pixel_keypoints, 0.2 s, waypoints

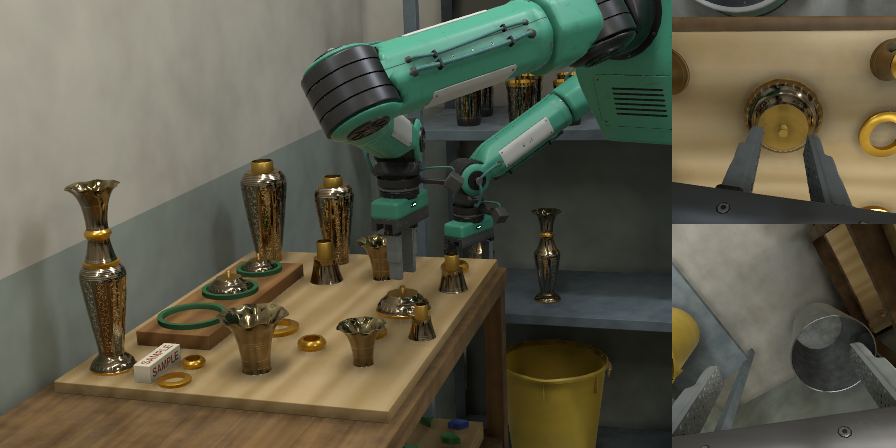R 279 107 2208, 6 97 24, -67 21 -71, 110. L 107 71 1711, 6 97 24, -51 23 -83, 36. Base. Camera 1394, -6 -97 -24

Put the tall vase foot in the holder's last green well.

R631492500650564500614587500 L562466502557580502573566502 B500500500
